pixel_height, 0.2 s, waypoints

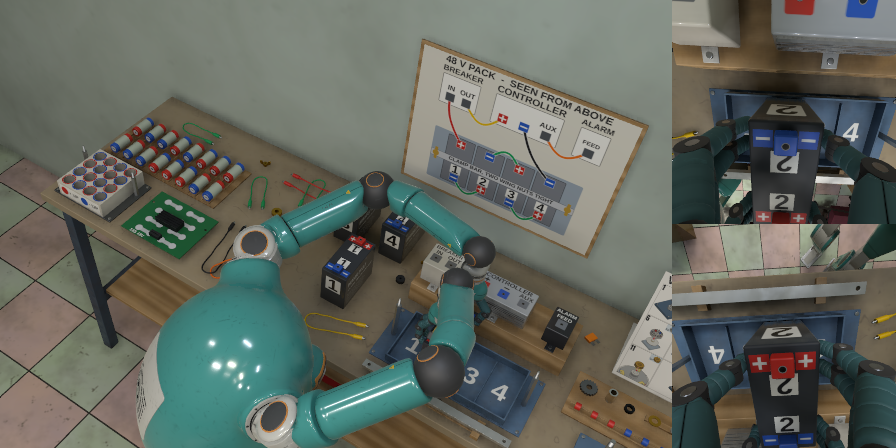R 326 1462 989, 0 100 1, -84 -1 55, 69, tips 0 -45 145, 12 41 147, -12 41 147. L 387 1460 1084, 0 100 3, 84 1 -54, 69, tips 0 45 145, 12 -41 147, -12 -41 147. Base. Camera 1603, 4 73 68, 100 -5 0

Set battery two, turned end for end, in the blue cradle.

R439343143500499500486t500544486i500463490m500463490 L459311145500499500486t500456487i500537490m500537490 B500500500
